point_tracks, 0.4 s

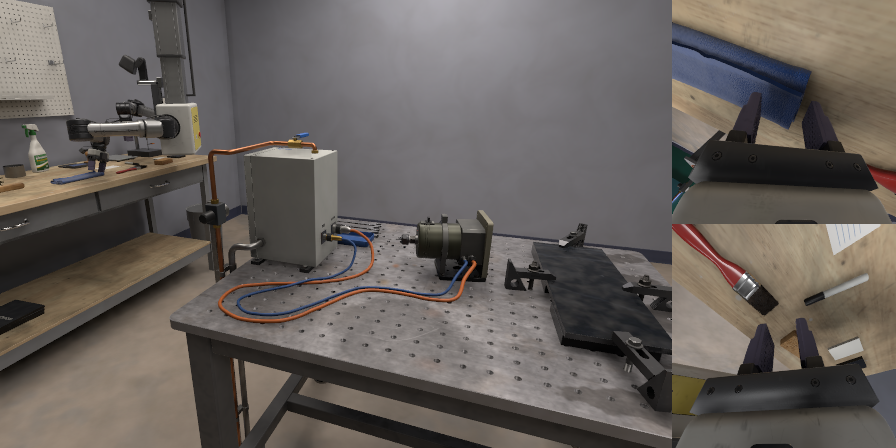R -1241 -509 2398, 0 95 31, -70 -22 68, 30. L -1319 -301 2208, -12 99 -3, 30 6 95, 52. Base. Camera 443, 0 -95 -31
0: (124.3, 117.3, 2.360)
1: (129.1, 138.3, 2.381)
2: (126.2, 137.6, 2.415)
10: (98.4, 146.8, 2.211)
11: (101.1, 169.5, 2.242)
12: (89.8, 167.0, 2.173)
base: (0.000, 0.000, 0.000)

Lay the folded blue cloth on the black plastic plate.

0: (124.3, 117.3, 2.360)
1: (129.1, 138.4, 2.381)
2: (126.2, 137.7, 2.415)
10: (98.5, 150.4, 2.214)
11: (98.2, 172.4, 2.226)
12: (93.2, 171.3, 2.196)
